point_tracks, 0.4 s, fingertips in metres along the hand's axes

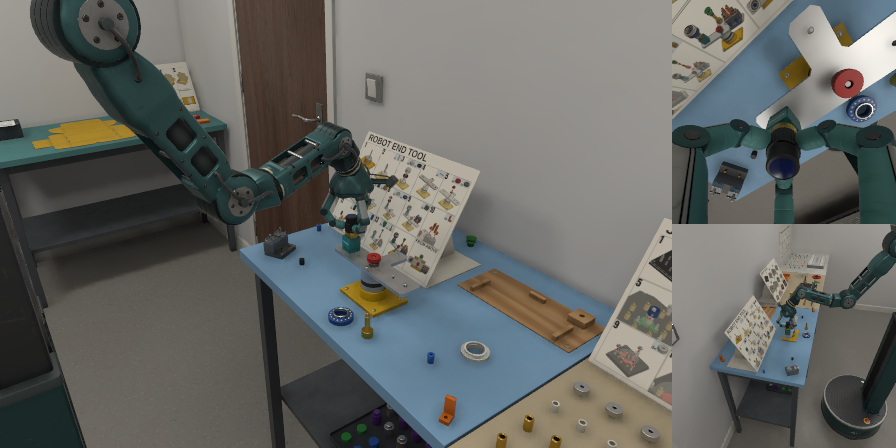R 36 11 1204, 2 90 44, -56 37 -74, 27, tips 0 -23 136, 19 11 136, -18 11 136. Base. Camera 1529, -2 -90 -44
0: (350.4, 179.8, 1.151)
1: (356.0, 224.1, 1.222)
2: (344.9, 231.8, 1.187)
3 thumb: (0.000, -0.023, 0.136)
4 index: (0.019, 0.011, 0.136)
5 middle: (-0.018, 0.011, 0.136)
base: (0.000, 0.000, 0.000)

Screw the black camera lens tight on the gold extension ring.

0: (350.5, 180.2, 1.152)
1: (356.4, 224.1, 1.224)
2: (344.7, 232.4, 1.186)
3 thumb: (0.000, -0.025, 0.136)
4 index: (0.020, 0.012, 0.136)
5 middle: (-0.020, 0.012, 0.136)
